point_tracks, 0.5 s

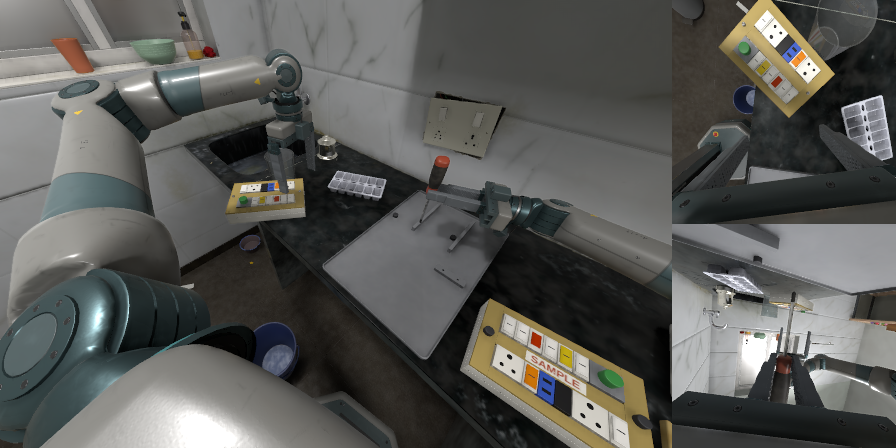R 250 -85 580, -92 -28 28, -40 65 -65, 27. L -110 -141 657, 1 71 71, 47 -62 62, 128. Base. Camera 1387, 0 -70 -71
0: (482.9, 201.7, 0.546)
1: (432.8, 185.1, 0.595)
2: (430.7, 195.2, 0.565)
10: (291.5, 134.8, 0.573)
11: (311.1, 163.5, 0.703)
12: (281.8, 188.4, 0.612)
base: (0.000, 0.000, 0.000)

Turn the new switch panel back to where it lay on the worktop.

0: (483.0, 201.7, 0.546)
1: (432.6, 186.0, 0.592)
2: (431.0, 194.0, 0.568)
10: (257.3, 140.9, 0.655)
11: (288.7, 171.8, 0.757)
12: (243.3, 180.2, 0.723)
